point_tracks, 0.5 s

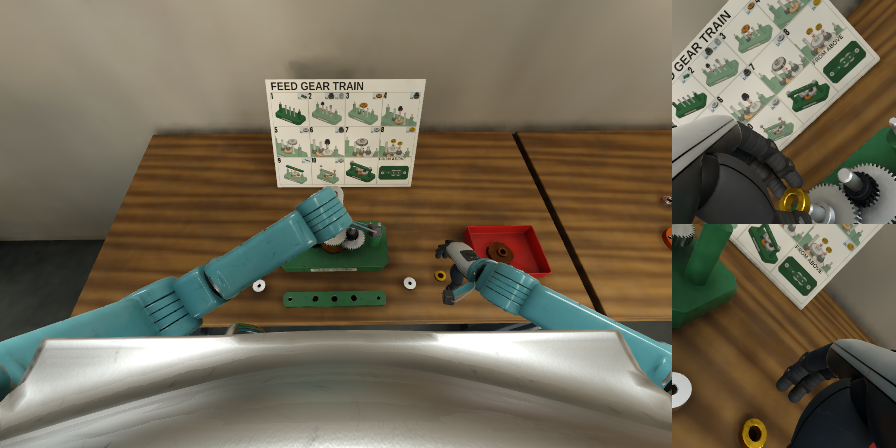R 272 116 679, 0 51 86, -1 -86 51, 72, tips 15 3 125, 24 90 125, 6 90 125. L -6 -7 640, 0 50 87, 2 87 -50, 20, tips 15 -28 124, 24 -61 125, 6 -64 125. Base. Camera 697, 0 -50 -87
0: (464.8, 249.4, 0.576)
1: (449.1, 288.2, 0.656)
2: (441.2, 252.8, 0.703)
3: (0.015, 0.003, 0.125)
4: (0.024, 0.090, 0.125)
5: (0.006, 0.090, 0.125)
10: (332.3, 188.7, 0.536)
11: (332.6, 227.5, 0.630)
12: (332.4, 212.8, 0.650)
13: (0.015, -0.028, 0.124)
14: (0.024, -0.061, 0.125)
15: (0.006, -0.064, 0.125)
base: (0.000, 0.000, 0.000)

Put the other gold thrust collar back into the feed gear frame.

0: (462.4, 251.8, 0.587)
1: (447.1, 289.4, 0.668)
2: (439.5, 254.7, 0.714)
3: (0.015, 0.004, 0.125)
4: (0.024, 0.088, 0.125)
5: (0.006, 0.089, 0.125)
10: (332.6, 189.5, 0.538)
11: (332.8, 225.3, 0.635)
12: (332.7, 216.1, 0.648)
13: (0.017, -0.045, 0.119)
14: (0.023, -0.053, 0.123)
15: (0.006, -0.057, 0.122)
